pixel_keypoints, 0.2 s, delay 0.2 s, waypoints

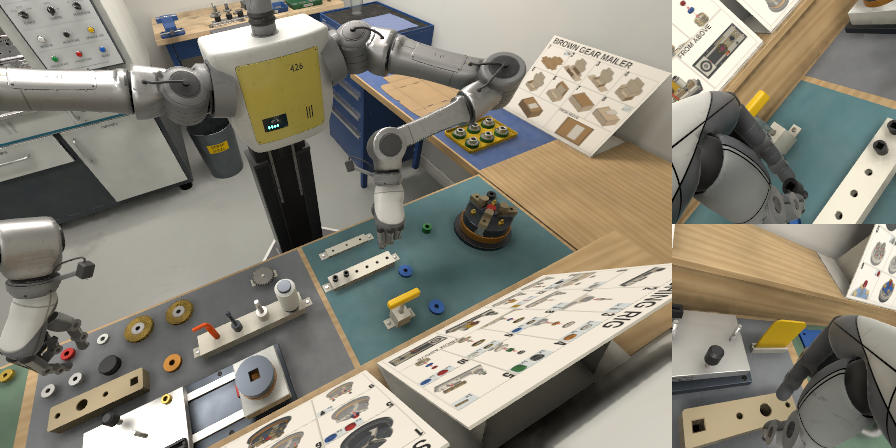R -495 245 575, 7 66 75, -28 73 -62, 10, tips 16 33 135, 17 71 136, 7 47 81, -11 43 71. L 115 42 765, 6 66 75, -4 -75 66, 4, tips 16 -35 134, 17 -62 136, 7 -49 68, -11 -46 60. Camera 732, -6 -66 -75

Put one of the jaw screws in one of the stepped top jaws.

R185655500246678503231707497t500500499i500500500m500500500r500500500 L570457494564505492565512498t501490497i502512496m500500500r500500500
